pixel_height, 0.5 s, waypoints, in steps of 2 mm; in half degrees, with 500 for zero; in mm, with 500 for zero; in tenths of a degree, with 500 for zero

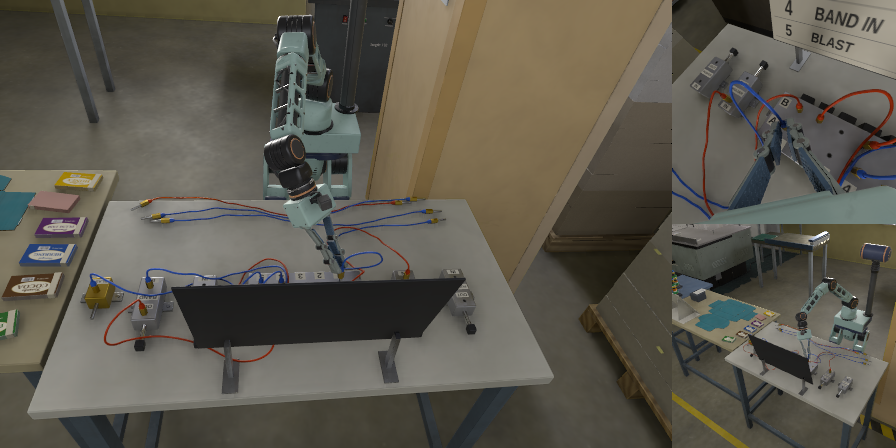R 72 768 697, 47 81 -34, -62 2 -79, 11. Base. Camera 1809, 6 68 73, 100 -9 0

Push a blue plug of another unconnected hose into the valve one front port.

R335267511500500500489
